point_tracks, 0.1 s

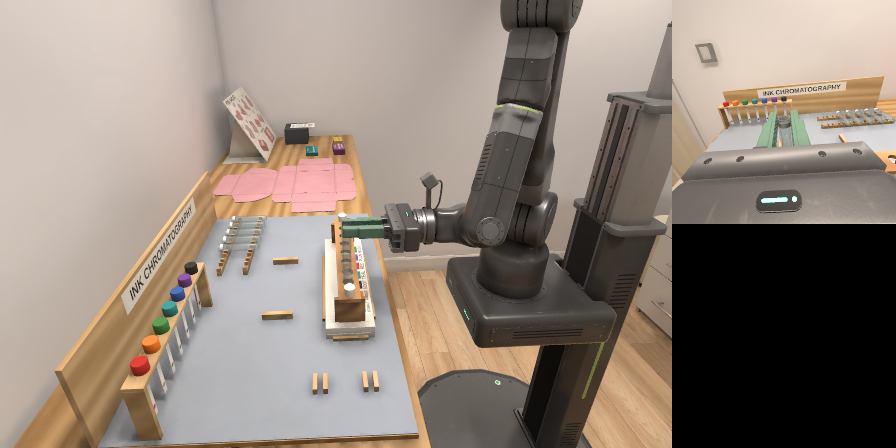R 23 8 743, -100 3 -2, -3 -45 89, 18. Base. Camera 539, -3 -89 -46
0: (412.7, 225.2, 0.745)
1: (348.2, 232.2, 0.726)
2: (347.0, 222.7, 0.760)
base: (0.000, 0.000, 0.000)

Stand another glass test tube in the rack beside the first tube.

0: (411.9, 234.0, 0.754)
1: (347.9, 238.9, 0.743)
2: (347.3, 233.8, 0.761)
